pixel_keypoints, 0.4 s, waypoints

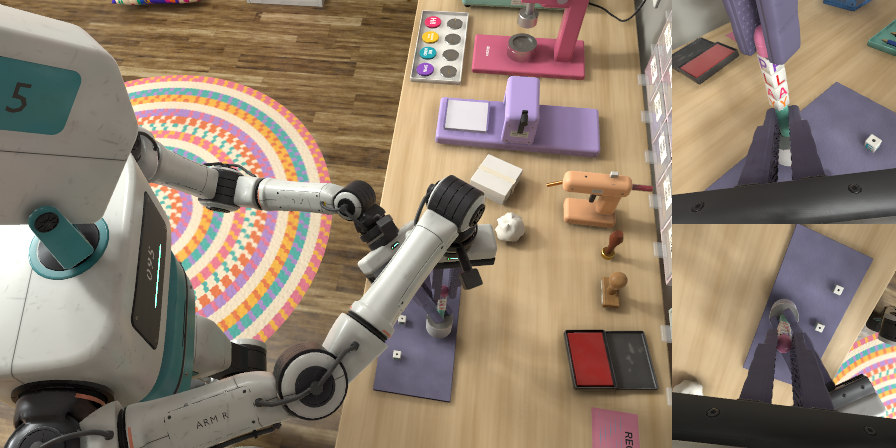R 183 112 1039, 8 54 84, -100 9 5, 15. L 191 163 1119, 61 79 3, -75 59 -30, 11. Base. Camera 1111, -9 -54 -84

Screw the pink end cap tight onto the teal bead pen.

R611543500620603495594590506 L563553500599636502607626499 B500500500
